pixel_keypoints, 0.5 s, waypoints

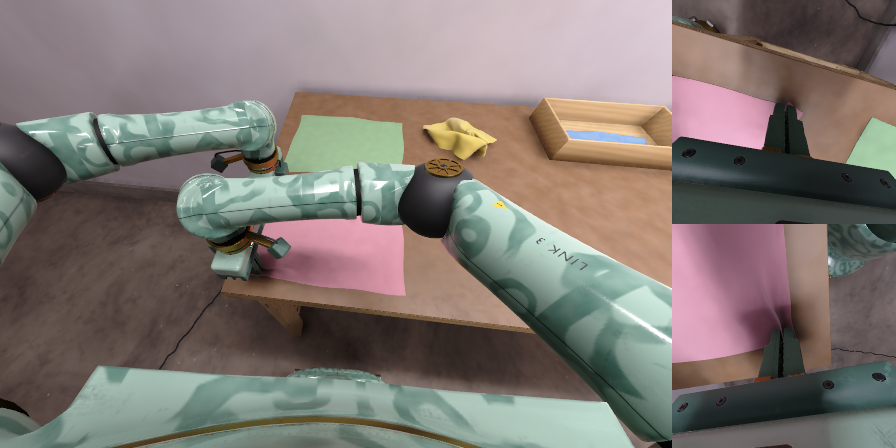R -166 89 499, 1 55 84, -8 83 -55, 2. L -148 -60 594, 0 53 85, 8 -85 53, 2. Base. Camera 482, 0 -54 -84

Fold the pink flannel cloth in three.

R400520508422553510418572503 L427411504440458506437473498 B500500500
